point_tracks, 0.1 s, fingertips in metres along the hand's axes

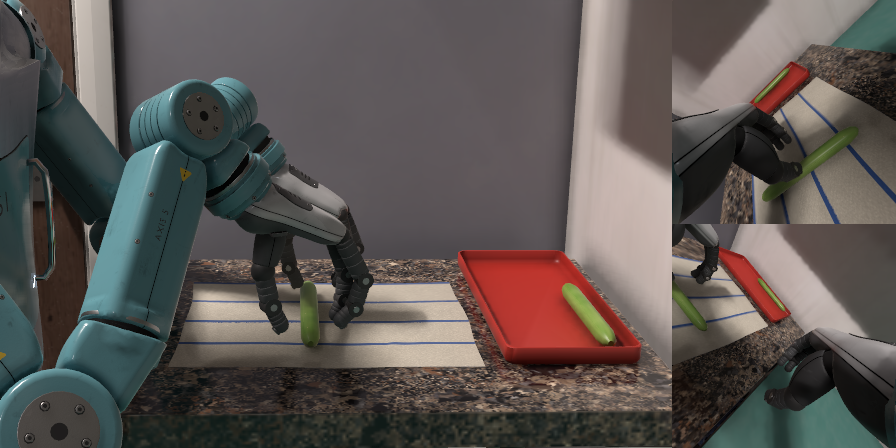R -25 85 977, 6 96 29, 96 -13 26, 41, tips 15 19 124, 21 75 125, 4 74 125. L -22 62 1233, 3 96 27, -100 4 -5, 32, tips 15 -23 124, 21 -70 126, 4 -70 125. Base. Camera 518, 1 -96 -27
0: (300.2, 190.7, 0.943)
1: (277.1, 318.5, 0.969)
2: (339.2, 308.5, 0.985)
3 thumb: (0.015, 0.019, 0.124)
4 index: (0.021, 0.075, 0.125)
5 middle: (0.004, 0.074, 0.125)
10: (313.2, 176.7, 1.201)
11: (294.7, 276.1, 1.231)
12: (338.6, 274.1, 1.234)
13 thumb: (0.015, -0.023, 0.124)
14 index: (0.021, -0.070, 0.126)
15 middle: (0.004, -0.070, 0.125)
base: (0.000, 0.000, 0.000)

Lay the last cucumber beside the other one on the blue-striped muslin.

0: (300.3, 190.8, 0.943)
1: (277.1, 318.6, 0.969)
2: (339.4, 308.5, 0.985)
5 middle: (0.004, 0.075, 0.125)
10: (336.3, 157.0, 1.193)
11: (321.4, 258.0, 1.225)
12: (365.7, 254.1, 1.227)
